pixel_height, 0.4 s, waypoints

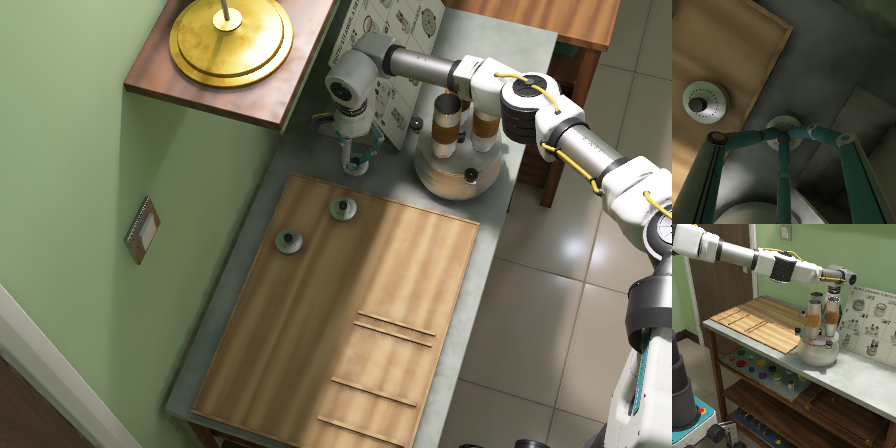R -33 1717 1071, 1 100 0, 33 0 94, 13, tips 0 -12 200, 11 6 200, -11 7 200. Base. Camera 1747, -4 88 47, 100 4 0

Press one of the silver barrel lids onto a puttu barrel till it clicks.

R354157040500500500487t500515494i483490492m518489492 B500500500
